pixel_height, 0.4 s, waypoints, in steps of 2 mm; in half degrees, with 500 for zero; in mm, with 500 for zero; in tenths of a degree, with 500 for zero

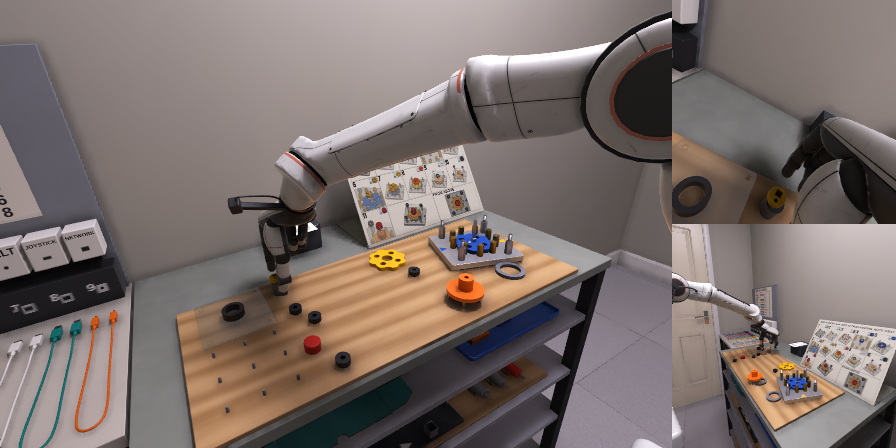R -159 401 639, -12 99 -5, -39 0 92, 50, tips 21 16 177, 21 112 178, 9 61 105, -14 57 94, -30 55 84. Base. Camera 1257, -3 42 91, 100 8 0

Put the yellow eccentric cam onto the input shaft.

R275272429500505500477t500516500i500484500m500500500r500500500l500500499 B500500500
